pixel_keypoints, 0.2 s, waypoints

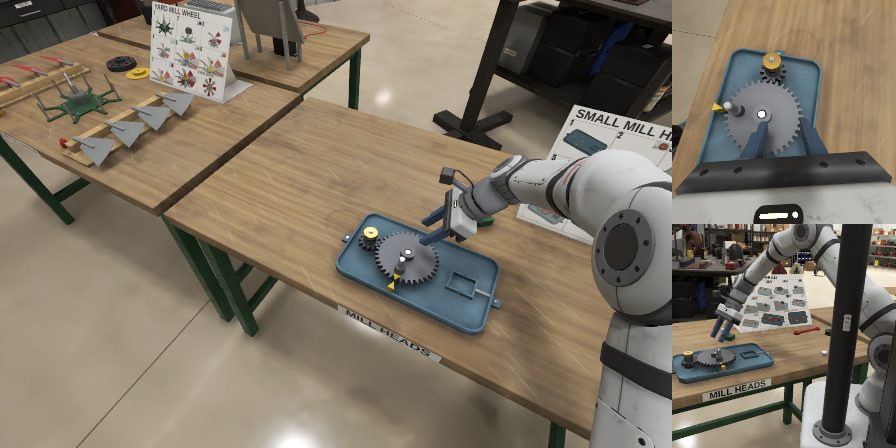R 208 16 749, -50 42 76, 26 -77 59, 45. Base. Head 65 49. Camera 669, 0 -66 -75

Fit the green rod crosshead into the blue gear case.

R635477506589522514597491510 B500500500
